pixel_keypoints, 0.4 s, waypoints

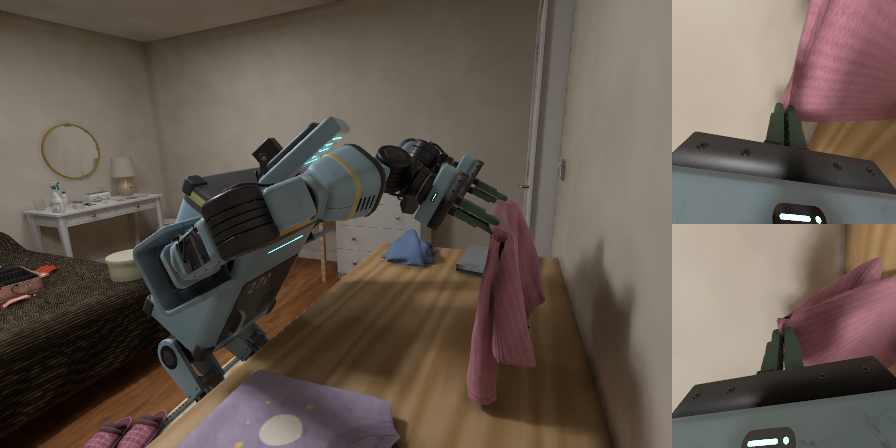R 275 0 662, 82 51 -26, -38 83 40, 5. L 379 -56 856, 82 51 -26, -38 83 40, 3. Base. Camera 1333, -4 -97 -24

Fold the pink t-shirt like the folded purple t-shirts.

R593450500655491502649505499 L615426500660467499664458502 B486433500
